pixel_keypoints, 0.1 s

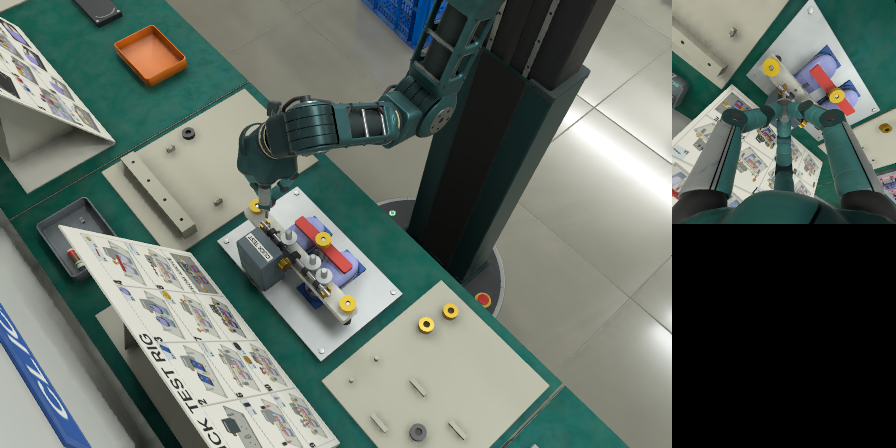R -119 -51 1033, -11 50 86, 83 52 -20, 6, tips 0 -11 152, 10 6 152, -10 6 152. Base. Camera 1051, 3 -50 -86

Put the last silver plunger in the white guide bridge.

R443410510437467509446475510t500512494i484491490m516491490 B500500500
